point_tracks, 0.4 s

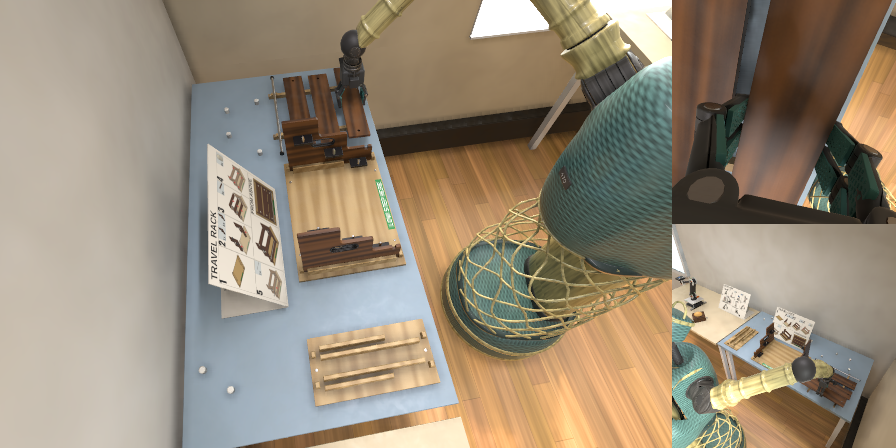R 57 -475 1421, 0 50 87, 99 -13 8, 77. Base. Camera 1059, 0 -49 -87
0: (351.1, 72.1, 1.317)
1: (337.3, 100.1, 1.417)
2: (362.3, 97.4, 1.425)
base: (0.000, 0.000, 0.000)

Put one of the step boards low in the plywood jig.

0: (358.5, 71.8, 1.236)
1: (345.1, 101.3, 1.337)
2: (368.1, 98.8, 1.344)
